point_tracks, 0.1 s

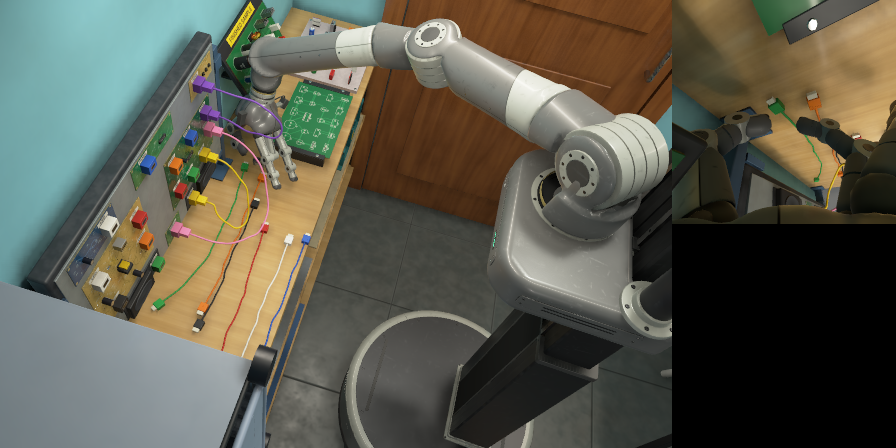R -221 -168 1418, -26 73 63, 74 57 -36, 28, tips 0 -27 158, 30 125 157, 0 25 160, -30 125 157. Base. Camera 1946, 11 -55 -83
0: (256.7, 117.1, 1.343)
1: (242.3, 152.2, 1.427)
2: (255.2, 162.2, 1.409)
3: (0.000, -0.027, 0.158)
4: (0.030, 0.125, 0.157)
5: (0.000, 0.025, 0.160)
6: (-0.030, 0.125, 0.157)
base: (0.000, 0.000, 0.000)

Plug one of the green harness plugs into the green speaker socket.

0: (255.2, 115.8, 1.347)
1: (241.5, 151.6, 1.430)
2: (254.5, 161.1, 1.412)
4: (0.030, 0.124, 0.157)
6: (-0.030, 0.125, 0.156)
